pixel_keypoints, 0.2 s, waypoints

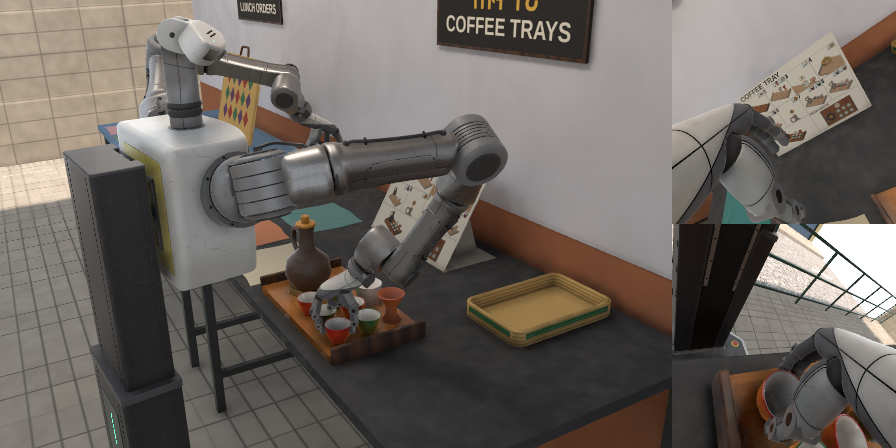R 0 239 1536, 7 93 36, -95 -5 30, 50, tips 12 13 134, 26 79 135, 7 80 135, -11 47 60. L -29 -183 1899, 4 93 36, -83 23 -51, 74, tips 11 -6 134, 26 -96 136, 7 -95 136, -11 -43 71. Base. Camera 828, -4 -93 -36

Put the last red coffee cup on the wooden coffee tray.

R497583499512654500487650499t499500500i500500500m500500500r500500500 L487342500474408499503398501t500500500i500500500m500500500r500500500 B500500500
